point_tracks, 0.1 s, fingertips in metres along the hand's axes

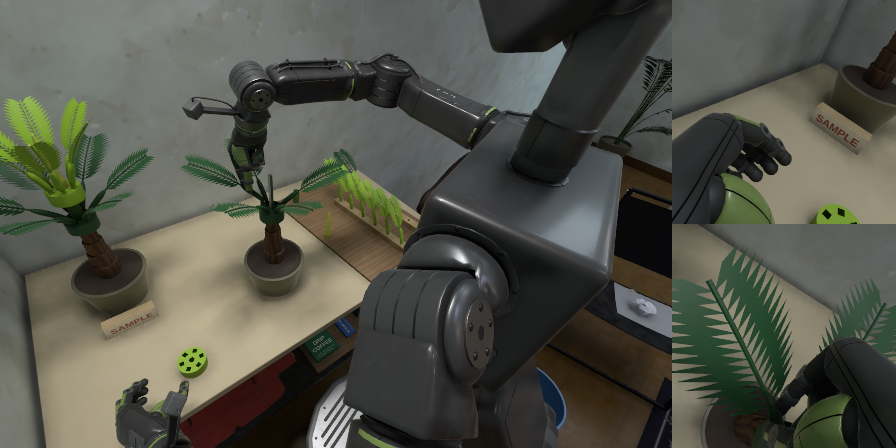R -195 -83 710, 8 92 38, -51 -29 81, 0, tips 15 36 124, 16 58 125, 7 45 62, -11 43 56, -22 42 50. L -325 307 607, -10 -11 99, 99 4 10, 58, tips 15 -11 124, 21 -83 126, 4 -83 125, -13 -84 122, -28 -85 109. Base. Camera 745, 9 -75 -66
0: (235.5, 128.6, 0.664)
1: (247.5, 186.0, 0.702)
2: (244.8, 184.1, 0.718)
3 thumb: (0.015, 0.036, 0.124)
4 index: (0.016, 0.058, 0.125)
5 middle: (0.007, 0.045, 0.062)
6 ring: (-0.011, 0.043, 0.056)
7 little: (-0.022, 0.042, 0.050)
10: (127.1, 435.2, 0.489)
11: (183.2, 386.4, 0.611)
12: (139.8, 387.0, 0.603)
13 thumb: (0.015, -0.011, 0.124)
14 index: (0.021, -0.083, 0.126)
15 middle: (0.004, -0.083, 0.125)
16 ring: (-0.013, -0.084, 0.122)
17 little: (-0.028, -0.085, 0.109)
base: (0.000, 0.000, 0.000)

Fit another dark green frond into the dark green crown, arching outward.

0: (236.5, 130.5, 0.667)
1: (248.4, 187.6, 0.705)
2: (245.7, 185.7, 0.721)
3 thumb: (0.017, 0.049, 0.120)
4 index: (0.018, 0.044, 0.120)
6 ring: (-0.011, 0.043, 0.055)
10: (127.1, 435.3, 0.489)
11: (183.3, 386.4, 0.611)
12: (139.7, 387.0, 0.603)
13 thumb: (0.015, -0.010, 0.124)
14 index: (0.022, -0.083, 0.125)
16 ring: (-0.012, -0.084, 0.121)
